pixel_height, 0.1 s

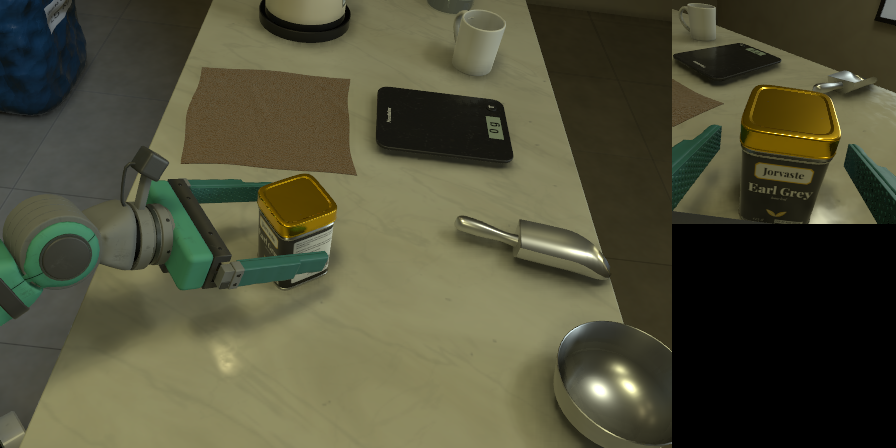R -3 562 544, 80 35 49, 52 0 -85, 120. Camera 636, 7 71 70, 100 -10 0

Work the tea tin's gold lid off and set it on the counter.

R287224075500500500470
